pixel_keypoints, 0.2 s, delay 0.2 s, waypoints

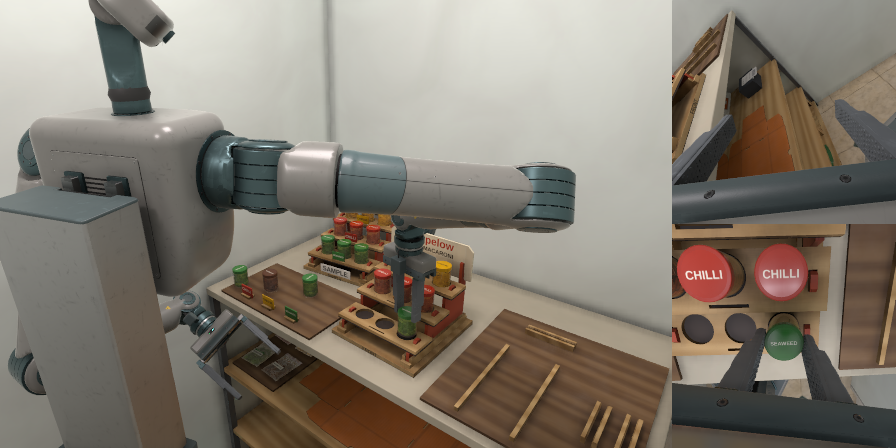R 175 215 1102, 4 93 38, 60 28 -75, 47. L -197 367 1115, 78 57 -27, -63 70 -34, 128. Base. Camera 1629, -2 -92 -38

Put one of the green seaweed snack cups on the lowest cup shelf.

R571570504561626501579642506 L386672501399755500440683500 B500499500
